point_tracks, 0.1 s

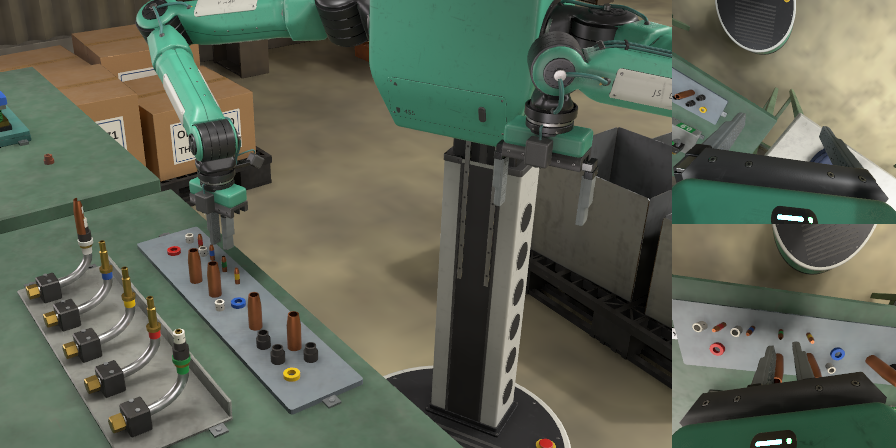R -223 31 1663, 1 88 47, 78 29 -56, 25. L 291 -27 1217, 1 88 47, 85 24 -46, 110. Base. Camera 884, -1 -88 -47
0: (216.2, 183.1, 1.607)
1: (212.7, 235.5, 1.675)
2: (228.8, 242.4, 1.650)
10: (548.1, 125.7, 1.161)
11: (584.1, 215.1, 1.187)
12: (496.1, 194.2, 1.248)
base: (0.000, 0.000, 0.000)

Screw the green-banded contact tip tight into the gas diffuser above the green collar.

0: (217.4, 187.7, 1.621)
1: (213.8, 239.3, 1.690)
2: (229.9, 246.3, 1.665)
10: (548.0, 125.9, 1.160)
11: (584.0, 215.3, 1.187)
12: (496.1, 194.5, 1.247)
base: (0.000, 0.000, -0.001)
